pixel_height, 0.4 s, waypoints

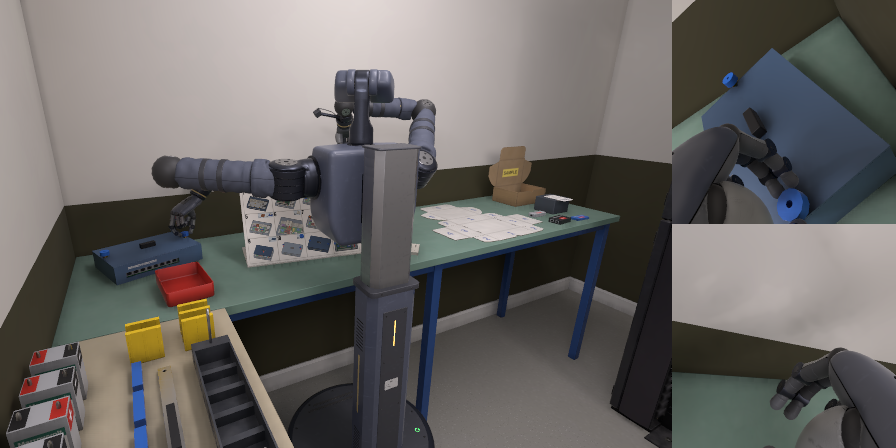R 23 218 1579, 0 100 0, 8 0 100, 30, tips 15 24 124, 24 69 125, 6 69 125, -10 40 66, -21 39 60. L -548 464 1331, 0 100 0, 77 0 64, 25, tips 15 -26 124, 24 -67 125, 6 -66 125, -10 -40 66, -22 -39 59. Base. Camera 547, 0 31 95, 100 -1 0

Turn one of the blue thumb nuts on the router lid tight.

R340155329t499500500r500500499l500500500 L183231083500570499497t500500500i500505501m500501500r500500499l501500500 B500500500
